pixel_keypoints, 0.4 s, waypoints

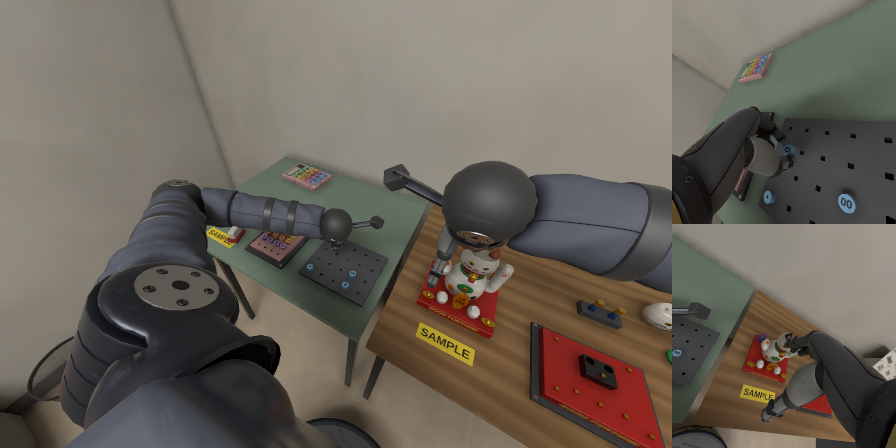R 195 61 415, 0 72 69, 67 -51 53, 96, tips 15 -12 123, 21 106 124, 4 106 125, -13 107 122, -28 104 102. L -5 64 723, -1 70 71, 16 70 -69, 5, tips 15 -32 124, 16 -59 126, 6 -44 69, -9 -40 61, -21 -40 55. Base. Camera 601, 0 -72 -69

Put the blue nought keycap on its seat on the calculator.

R638471498595582498623523498 L479482503480529507482522499t501485495i502515495m500500496r500499497l500499498 B500500500
